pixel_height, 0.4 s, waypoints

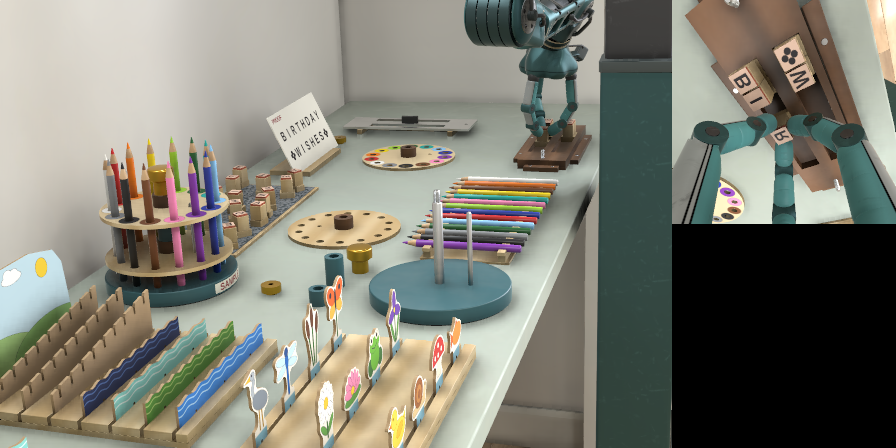R 340 474 1929, -6 100 1, 21 3 -98, 15, tips 0 -17 152, 11 6 152, -15 9 152. Base. Camera 515, -2 31 95, 100 6 0

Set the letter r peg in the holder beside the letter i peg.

R544126041500500500505t500498500i502501500m498501500 B500500500
